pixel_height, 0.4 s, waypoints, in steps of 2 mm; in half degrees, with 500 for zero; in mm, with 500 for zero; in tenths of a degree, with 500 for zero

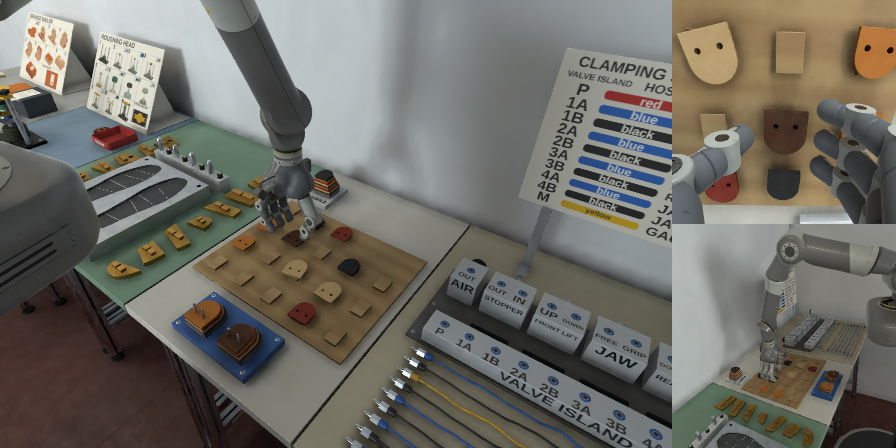R -99 591 771, -1 100 0, -79 -1 62, 55, tips 0 -40 176, 30 38 178, 0 38 178, -30 38 178. Base. Camera 1451, 0 60 80, 100 -1 0

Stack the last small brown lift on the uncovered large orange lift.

R292234414501500500501t500499500i500500500m500500500r500500500
